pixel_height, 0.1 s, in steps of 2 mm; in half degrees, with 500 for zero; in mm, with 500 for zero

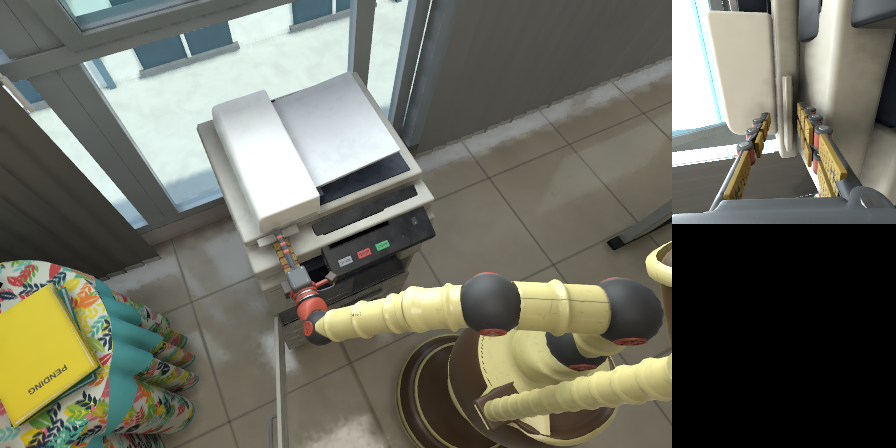R -141 1067 488, -41 18 89, 9 98 -16, 40. Camera 1635, 1 89 46, 100 -1 0

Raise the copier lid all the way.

R279237285500500500500
